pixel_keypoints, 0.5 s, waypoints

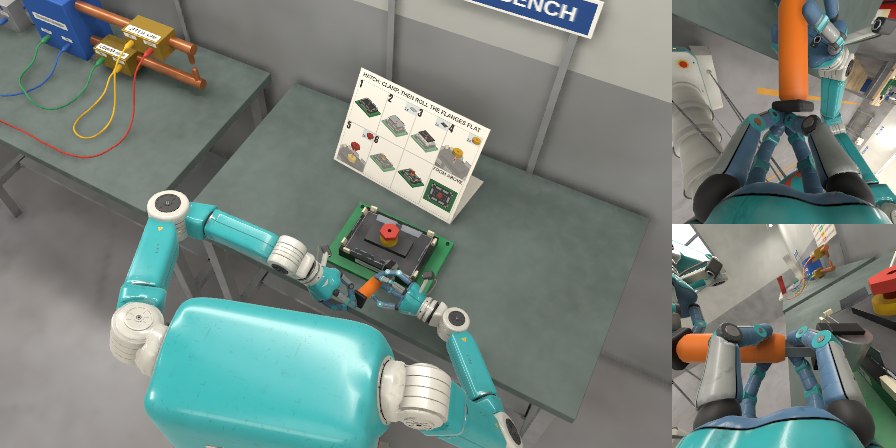R 108 142 1613, -83 -49 26, 10 34 94, 27, tips 0 -26 122, 13 0 121, 0 15 122, -29 0 122. L 35 187 1513, 67 55 50, 62 -78 4, 0, tips 0 4 124, 5 0 123, 0 -5 122, -6 0 124. Base. Camera 1522, -4 -57 -82

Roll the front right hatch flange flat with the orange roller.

R586612507546572513547578504t500522489i471500478m500469477r531500484 L483571510519603510515613510t500475480i468500472m500531472r536500468 B500500500
